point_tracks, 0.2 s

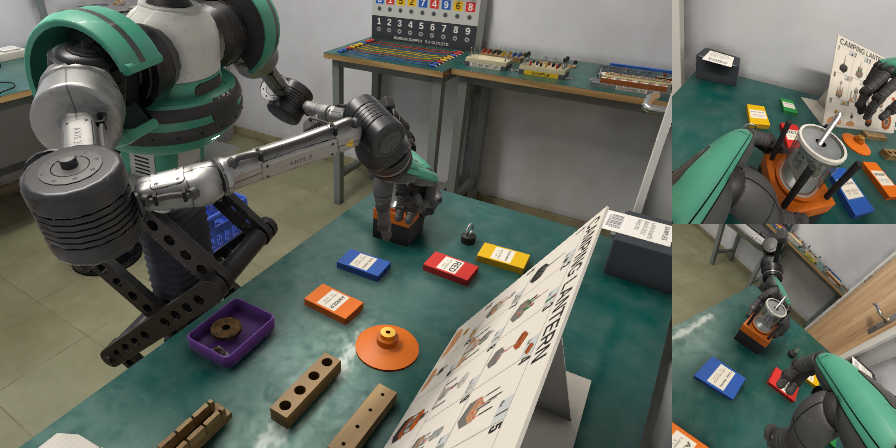R 93 -1 812, 2 86 51, 54 -44 72, 44, tips 15 18 124, 24 76 125, 6 76 125, -10 40 66, -21 39 60. L 131 -39 1035, -42 85 -33, -86 -25 44, 71, tips 15 -5 125, 24 -91 126, 6 -91 125, -10 -43 56, -22 -42 51. Base. Camera 561, -1 -86 -52
0: (397.9, 150.5, 0.751)
1: (385.1, 231.7, 0.789)
2: (403.9, 213.8, 0.835)
3: (0.015, 0.018, 0.124)
4: (0.024, 0.076, 0.125)
5: (0.006, 0.076, 0.125)
6: (-0.010, 0.040, 0.066)
7: (-0.021, 0.039, 0.060)
10: (423.2, 154.6, 1.075)
11: (380.7, 198.0, 1.055)
12: (422.7, 208.8, 1.015)
13: (0.015, -0.005, 0.125)
14: (0.024, -0.091, 0.126)
15: (0.006, -0.091, 0.125)
16: (-0.010, -0.043, 0.056)
17: (-0.022, -0.042, 0.051)
base: (0.000, 0.000, 0.000)

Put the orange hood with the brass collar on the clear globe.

0: (395.8, 181.0, 0.729)
1: (381.8, 263.3, 0.766)
2: (402.3, 242.7, 0.813)
3: (0.015, 0.016, 0.124)
4: (0.024, 0.077, 0.125)
5: (0.006, 0.077, 0.125)
10: (423.1, 154.8, 1.075)
11: (384.0, 199.0, 1.052)
12: (419.1, 208.0, 1.019)
13: (0.016, -0.029, 0.123)
14: (0.022, -0.078, 0.127)
15: (0.006, -0.078, 0.123)
17: (-0.021, -0.041, 0.052)
